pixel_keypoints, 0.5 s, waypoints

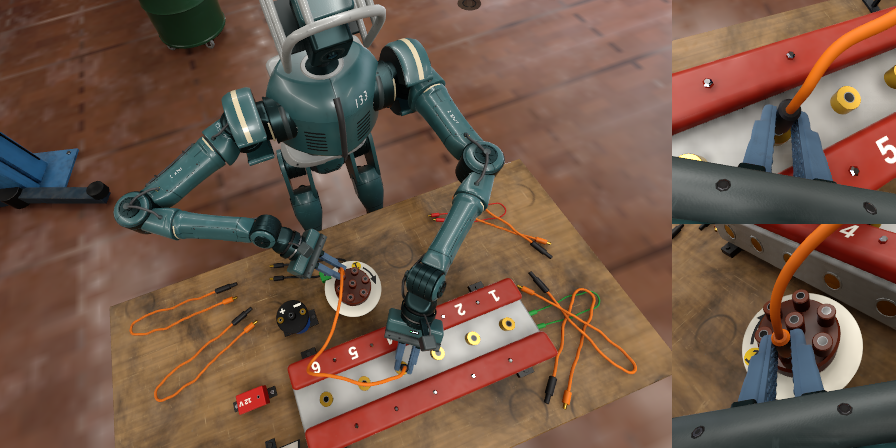R 8 118 786, 80 49 35, -34 85 -39, 14. L 148 308 685, -13 93 34, -96 -20 19, 15. Base. Camera 1711, -7 -43 -90

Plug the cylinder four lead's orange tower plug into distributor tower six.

R463537504503565501501575507 L577643517561707514571711519 B500500500
